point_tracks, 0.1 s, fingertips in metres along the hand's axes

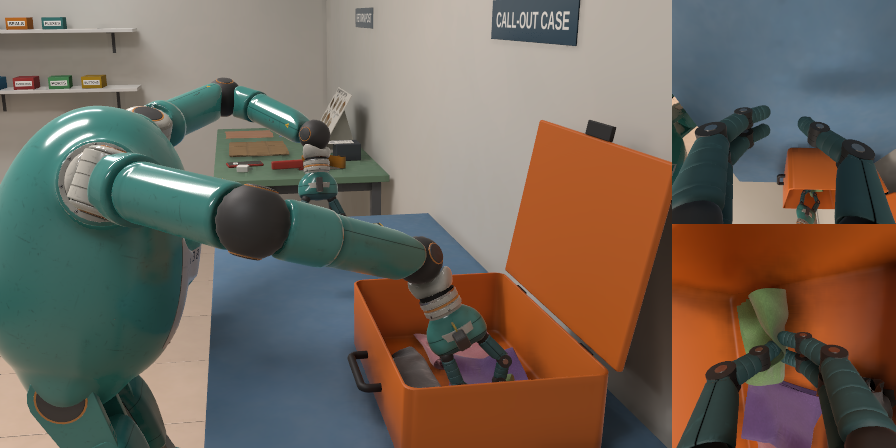R 233 261 1124, 47 88 6, -88 47 0, 0, tips 0 -12 144, 12 1 145, -12 1 145. L -34 30 1685, 6 100 -7, 99 -5 13, 30, tips 0 24 145, 12 -23 147, -12 -23 146. Base. Camera 1419, -1 -96 -27
0: (452.5, 325.9, 1.117)
1: (494.6, 392.1, 1.124)
2: (483.0, 398.3, 1.124)
3 thumb: (0.000, -0.012, 0.144)
4 index: (0.012, 0.001, 0.145)
5 middle: (-0.012, 0.001, 0.145)
10: (316.8, 183.9, 1.693)
11: (331.0, 235.8, 1.688)
12: (309.1, 237.0, 1.682)
13 thumb: (0.000, 0.024, 0.145)
14 index: (0.012, -0.023, 0.147)
15 middle: (-0.012, -0.023, 0.146)
base: (0.000, 0.000, 0.000)

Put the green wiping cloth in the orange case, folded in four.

0: (448.1, 331.0, 1.118)
1: (490.9, 397.1, 1.124)
2: (479.3, 403.3, 1.124)
3 thumb: (0.000, 0.005, 0.135)
4 index: (0.012, -0.011, 0.138)
5 middle: (-0.012, -0.011, 0.138)
13 thumb: (0.000, 0.025, 0.145)
